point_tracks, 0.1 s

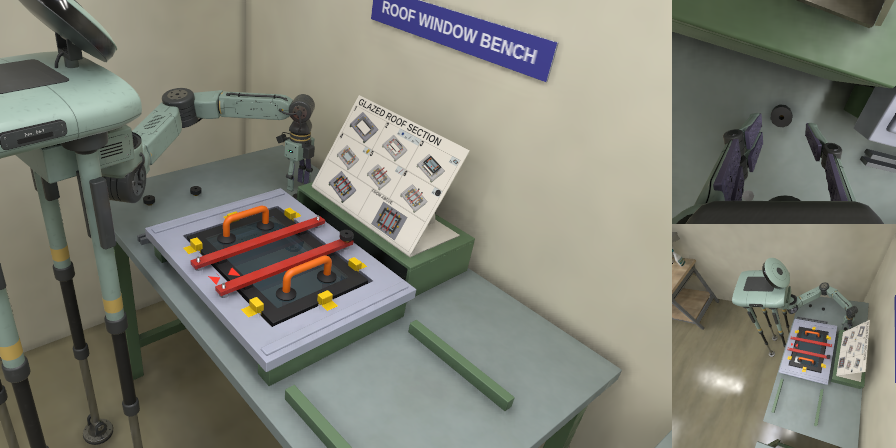R -122 -133 1844, -8 84 53, -58 39 -72, 55. Base. Camera 953, 8 -84 -53
0: (298.3, 146.3, 1.780)
1: (303.7, 176.9, 1.871)
2: (288.8, 185.1, 1.817)
base: (0.000, 0.000, 0.000)

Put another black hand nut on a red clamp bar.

0: (298.4, 147.5, 1.783)
1: (303.8, 178.0, 1.873)
2: (288.9, 186.2, 1.819)
